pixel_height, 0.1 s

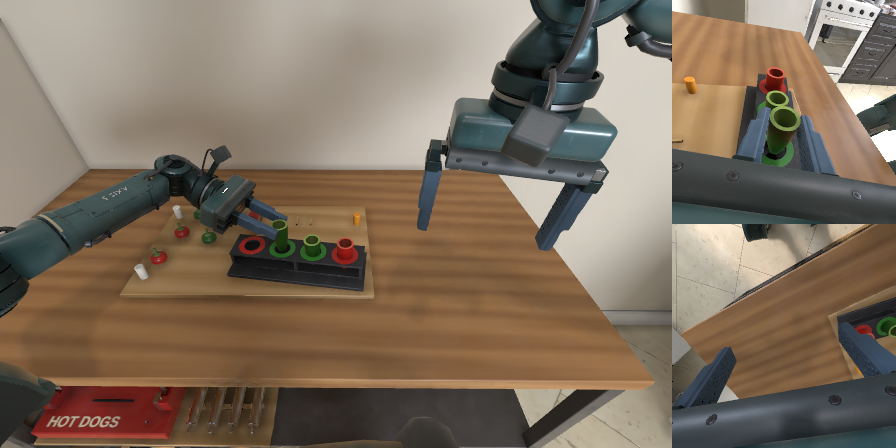R 154 209 244, 0 100 0, -97 0 25, 110. L -112 371 434, 90 35 -27, -29 0 -96, 30. Base. Camera 483, 0 65 76, 100 0 0

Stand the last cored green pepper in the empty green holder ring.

R482225273 L276233092500500500499 B500500500
